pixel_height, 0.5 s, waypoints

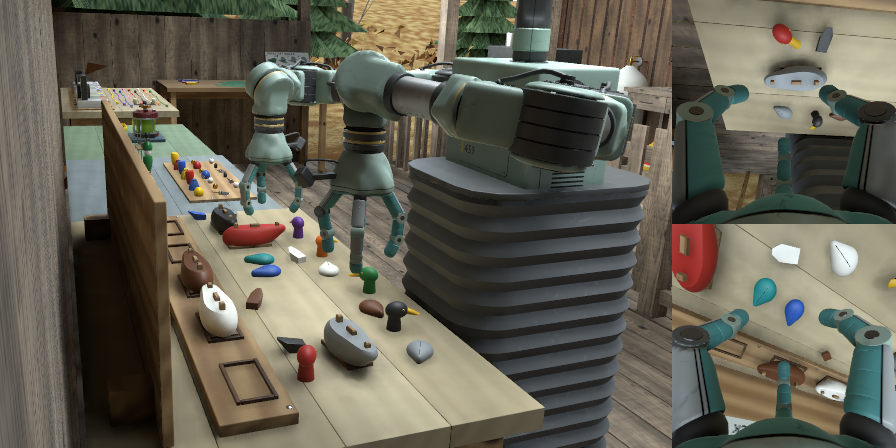R -125 366 1380, 0 100 -1, 35 -1 -94, 87, tips 0 -52 146, 45 26 147, -44 26 147. L 44 321 959, 0 100 0, -82 0 57, 88, tips 0 52 147, 45 -26 147, -45 -26 147. Base. Camera 507, 1 28 96, 100 -4 0

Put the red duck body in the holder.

R267203141500500500501t500500500i500500500m500500500 L357250186500500500501t500500500i500500500m500500500 B499377501
